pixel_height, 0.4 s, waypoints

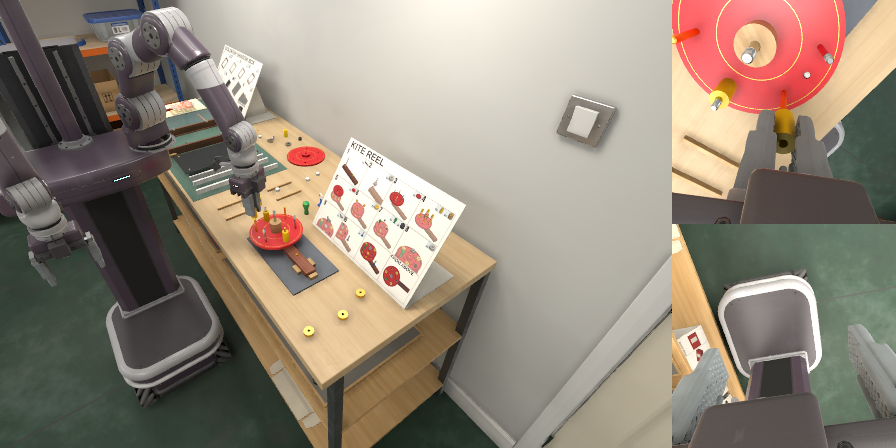R -630 656 617, 0 100 0, -81 0 -59, 94. L -234 630 829, 1 100 0, -45 0 -89, 16. Base. Camera 755, 0 64 77, 100 0 0

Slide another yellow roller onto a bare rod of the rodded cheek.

R076269100 L253213108500500500484 B500500500
